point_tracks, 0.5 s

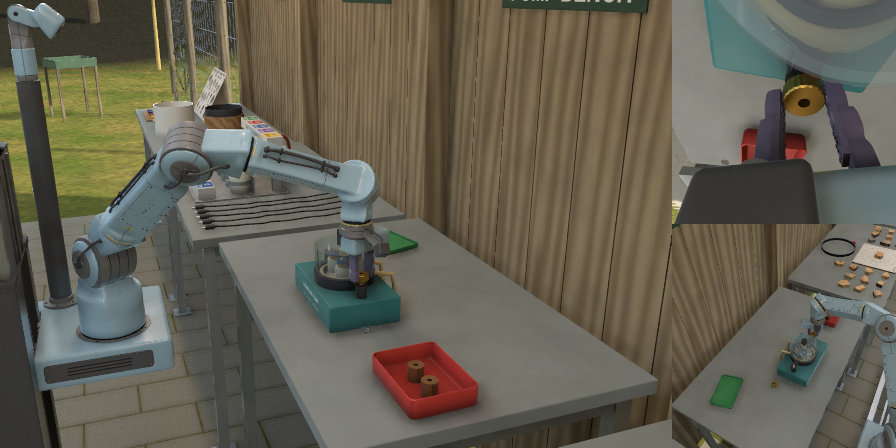R 43 105 1421, 1 95 32, 73 -23 65, 29. Base. Camera 671, -1 -95 -32
0: (355.7, 218.7, 1.382)
1: (347.3, 277.4, 1.405)
2: (364.0, 270.9, 1.437)
base: (0.000, 0.000, 0.000)

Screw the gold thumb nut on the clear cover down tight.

0: (354.0, 218.5, 1.386)
1: (345.1, 275.4, 1.418)
2: (363.2, 272.3, 1.432)
